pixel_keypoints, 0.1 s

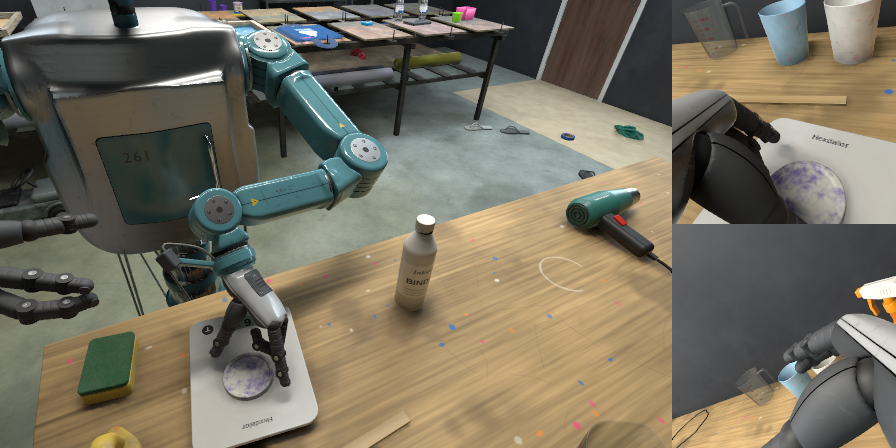R -260 30 397, 89 -8 45, 41 56 -72, 96, tips 15 -12 123, 21 106 124, 4 106 125. L -124 202 560, -20 96 21, -92 -25 29, 71, tips 15 12 123, 15 -105 124, 6 -44 74. Camera 1433, 3 -80 -60

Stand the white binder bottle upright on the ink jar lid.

R114565501 L433553470391657469449690467t501501499i501499499m500500500
